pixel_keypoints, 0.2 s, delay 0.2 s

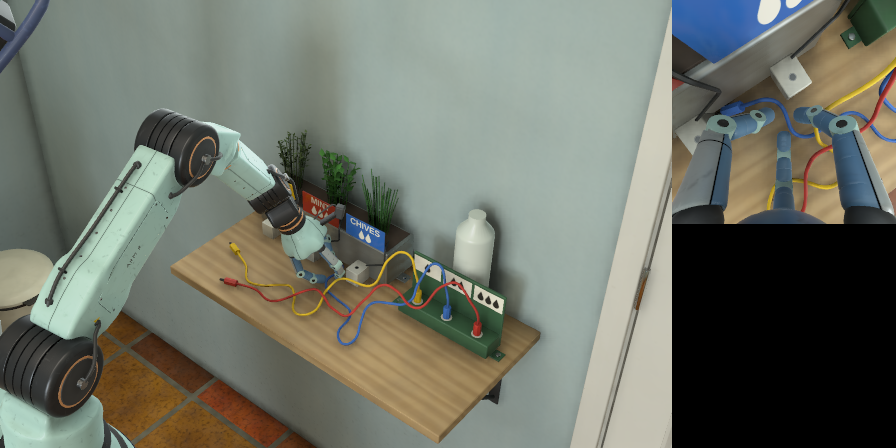R -12 97 1926, 48 65 60, -19 74 -65, 26, tips 0 -21 146, 19 11 147, -18 11 147. Base. Camera 1290, 0 -79 -62

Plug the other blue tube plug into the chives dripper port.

R464514501495559500492581502t500502500i498499500m502498500 B500500500
